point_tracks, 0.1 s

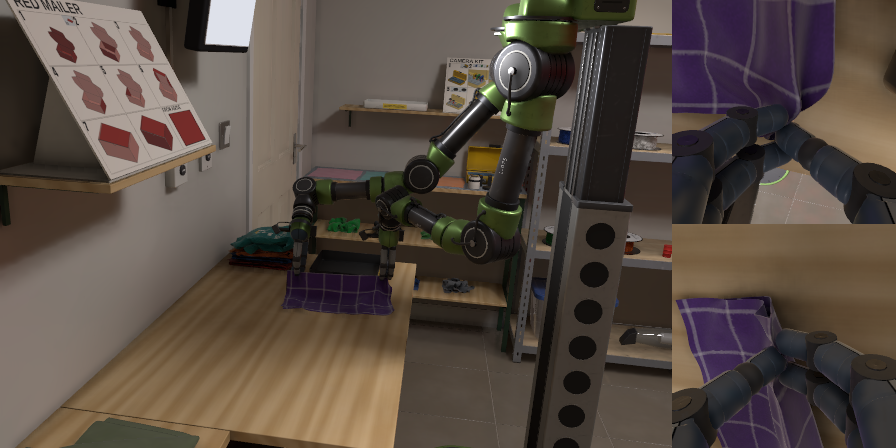R -111 133 1780, -8 100 5, 7 -4 100, 0, tips 0 -7 145, 12 4 146, -12 3 146. L 143 146 1774, -5 98 20, 2 -20 98, 0, tips 0 3 145, 12 -6 147, -12 -1 145. Base. Camera 678, 4 -96 -27
0: (299.8, 227.9, 1.775)
1: (296.1, 269.6, 1.770)
2: (297.0, 268.8, 1.790)
3: (0.000, -0.007, 0.145)
4: (0.012, 0.004, 0.146)
5: (-0.012, 0.003, 0.146)
10: (387.9, 233.0, 1.750)
11: (384.7, 272.7, 1.784)
12: (385.1, 274.6, 1.764)
13: (0.000, 0.003, 0.145)
14: (0.012, -0.006, 0.147)
15: (-0.012, -0.001, 0.145)
base: (0.000, 0.000, 0.000)

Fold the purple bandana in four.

0: (301.4, 230.9, 1.789)
1: (297.6, 272.4, 1.784)
2: (298.4, 271.5, 1.804)
3: (0.000, 0.014, 0.133)
4: (0.012, -0.012, 0.138)
5: (-0.012, -0.013, 0.138)
10: (388.5, 235.5, 1.766)
11: (385.3, 274.5, 1.802)
12: (385.9, 276.6, 1.783)
13: (0.000, -0.017, 0.132)
14: (0.012, 0.013, 0.137)
15: (-0.012, 0.012, 0.137)
